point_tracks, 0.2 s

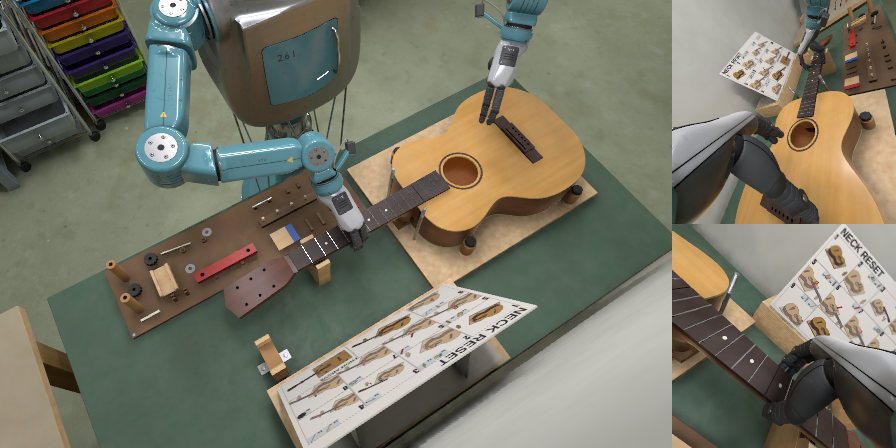R 28 16 1082, 1 44 90, 52 76 -38, 48, tips 14 15 124, 24 78 125, 6 78 126. L 349 -287 1107, 0 44 90, 23 -87 43, 96, tips 15 12 123, 21 -106 124, 4 -106 125. Base. Camera 1089, 0 -45 -89
0: (348.4, 205.0, 0.974)
1: (339.6, 218.7, 1.095)
2: (355.8, 242.1, 1.069)
3: (0.014, 0.015, 0.124)
4: (0.024, 0.078, 0.125)
5: (0.006, 0.078, 0.126)
10: (503.2, 59.0, 0.999)
11: (489.3, 79.4, 1.132)
12: (484.3, 117.7, 1.082)
13: (0.015, 0.012, 0.123)
14: (0.021, -0.106, 0.124)
15: (0.004, -0.106, 0.125)
base: (0.000, 0.000, 0.000)

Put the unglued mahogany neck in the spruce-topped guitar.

0: (346.7, 201.4, 0.958)
1: (337.4, 214.4, 1.080)
2: (355.0, 240.9, 1.051)
3: (0.014, 0.009, 0.124)
4: (0.024, 0.083, 0.125)
5: (0.006, 0.083, 0.126)
10: (503.2, 58.7, 0.999)
11: (489.3, 79.2, 1.132)
12: (484.4, 117.6, 1.082)
